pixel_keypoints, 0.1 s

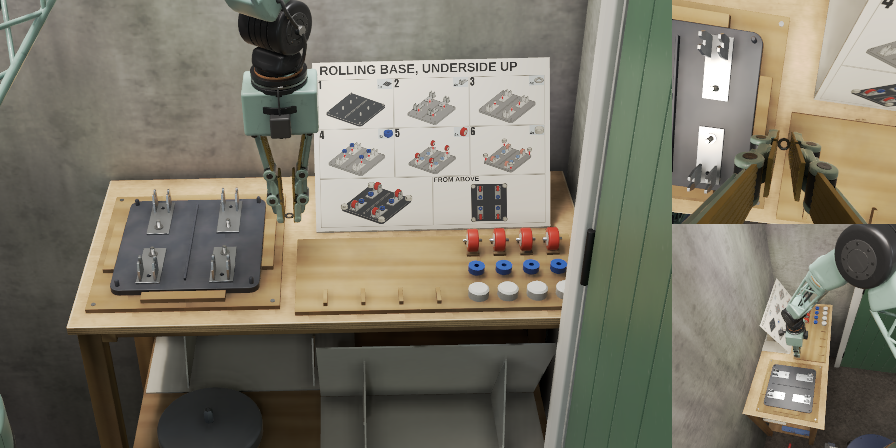R -80 -30 1844, 4 82 57, 100 -4 -1, 15. Base. Camera 1145, -2 -81 -58

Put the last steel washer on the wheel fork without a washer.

R420370512416460512433460512 B500500500
